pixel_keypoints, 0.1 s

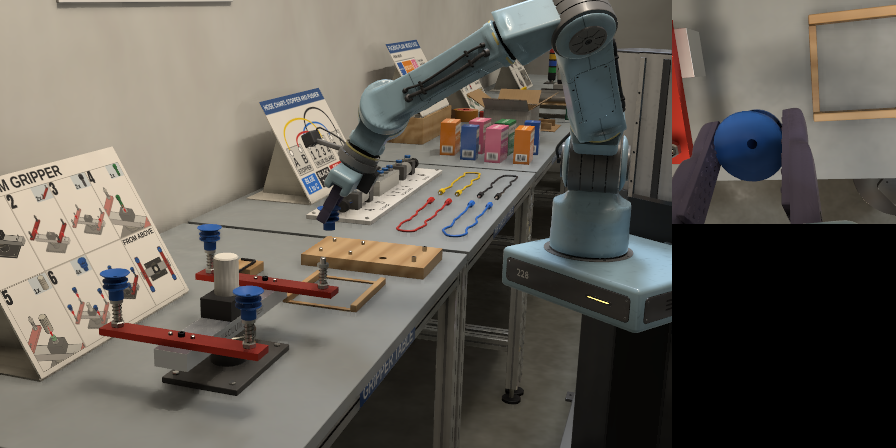R -9 -25 1488, -46 83 33, 25 -23 94, 37. Base. Camera 511, 1 -97 -25

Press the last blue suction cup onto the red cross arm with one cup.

R530394463494491471496486448 B500500500
